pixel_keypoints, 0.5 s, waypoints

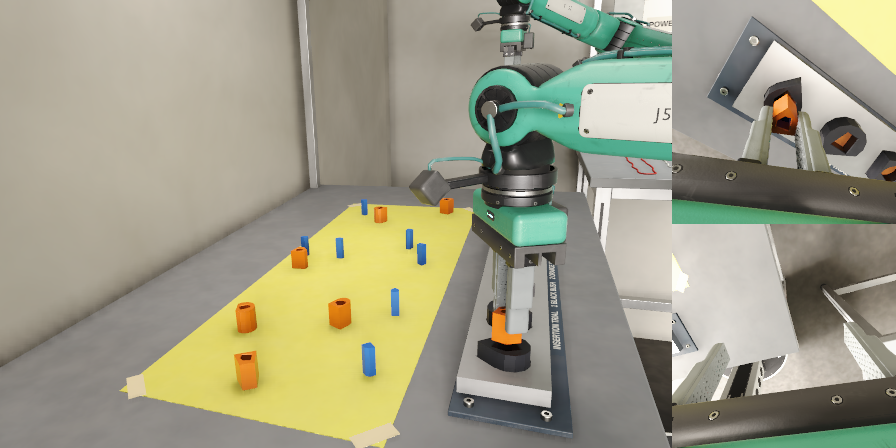R 431 -346 1251, 6 95 29, 43 -29 86, 110. L 178 91 521, 5 95 29, -8 -29 95, 21. Base. Camera 326, -5 -95 -29

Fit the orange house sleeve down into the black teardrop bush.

R676211500670291500677287500 L677485510667645491674659530 B500500500
